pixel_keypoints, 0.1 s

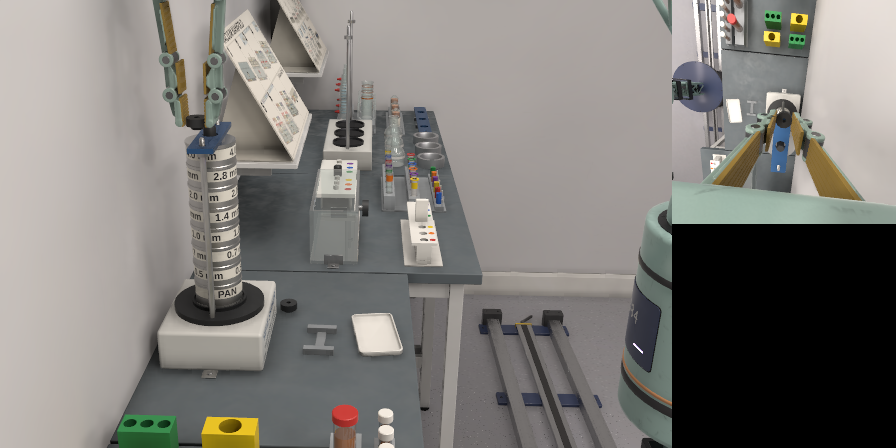R -202 -167 1141, 0 93 38, -100 -4 8, 30. Camera 703, 0 -93 -37

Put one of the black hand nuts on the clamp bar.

R357202509376328508348327508
